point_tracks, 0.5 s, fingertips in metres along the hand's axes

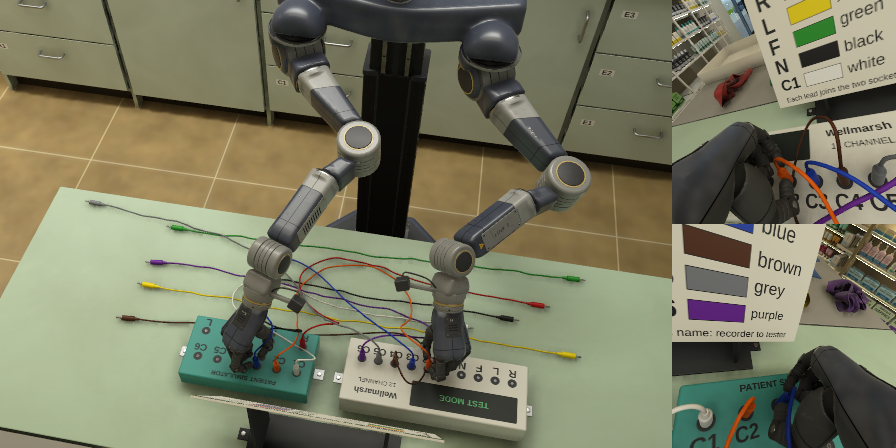R -164 283 1498, 17 72 67, -72 56 -41, 6, tips 18 32 107, 18 62 107, 7 44 74, -10 40 66, -21 39 59. L 187 287 1480, -23 66 71, -22 -75 62, 6, tips 18 -32 106, 18 -62 108, 7 -44 74, -10 -41 66, -22 -39 59. Base. Camera 1427, 1 -61 -80
0: (239.7, 324.8, 1.417)
1: (259.8, 357.5, 1.504)
2: (249.9, 365.7, 1.493)
3 thumb: (0.018, 0.032, 0.107)
4 index: (0.018, 0.062, 0.107)
5 middle: (0.007, 0.044, 0.074)
6 ring: (-0.010, 0.040, 0.066)
7 little: (-0.021, 0.039, 0.059)
10: (447.8, 332.1, 1.394)
11: (425.7, 359.5, 1.488)
12: (429.6, 370.8, 1.472)
13 thumb: (0.018, -0.032, 0.106)
14 index: (0.018, -0.062, 0.108)
15 middle: (0.007, -0.044, 0.074)
16 ring: (-0.010, -0.041, 0.066)
17 little: (-0.022, -0.039, 0.059)
base: (0.000, 0.000, 0.000)

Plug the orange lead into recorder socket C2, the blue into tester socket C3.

0: (239.4, 325.3, 1.419)
1: (258.3, 358.9, 1.504)
2: (250.8, 365.2, 1.496)
3 thumb: (0.018, 0.040, 0.103)
4 index: (0.020, 0.050, 0.104)
5 middle: (0.007, 0.044, 0.073)
6 ring: (-0.010, 0.040, 0.065)
7 little: (-0.021, 0.039, 0.058)
10: (448.1, 332.3, 1.395)
11: (426.4, 360.8, 1.487)
12: (429.4, 369.7, 1.475)
13 thumb: (0.019, -0.043, 0.101)
14 index: (0.020, -0.049, 0.102)
15 middle: (0.007, -0.044, 0.072)
16 ring: (-0.010, -0.041, 0.064)
17 little: (-0.021, -0.039, 0.057)
